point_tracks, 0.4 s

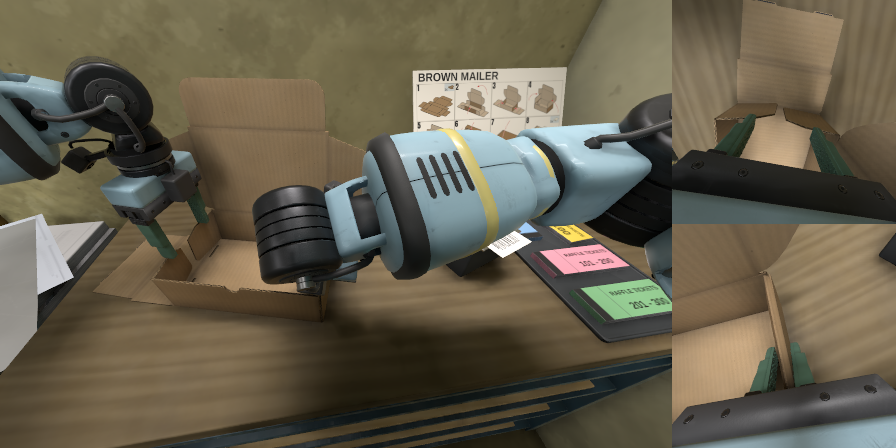R -19 76 410, 7 31 95, 99 9 -11, 20. L -253 14 405, 0 76 65, 19 -64 74, 76. Base. Head -1 40. Camera 354, 0 -77 -64
0: (312.1, 254.6, 0.297)
1: (312.2, 266.5, 0.413)
2: (335.1, 269.1, 0.408)
10: (148.9, 166.3, 0.327)
11: (201.9, 213.9, 0.441)
12: (164.2, 252.3, 0.369)
base: (0.000, 0.000, 0.000)
head: (-0.017, 0.695)

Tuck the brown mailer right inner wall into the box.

0: (313.9, 249.0, 0.295)
1: (317.3, 263.1, 0.410)
2: (333.0, 264.8, 0.407)
10: (151.0, 169.3, 0.331)
11: (202.8, 216.2, 0.445)
12: (165.3, 254.3, 0.373)
head: (-0.018, 0.693)
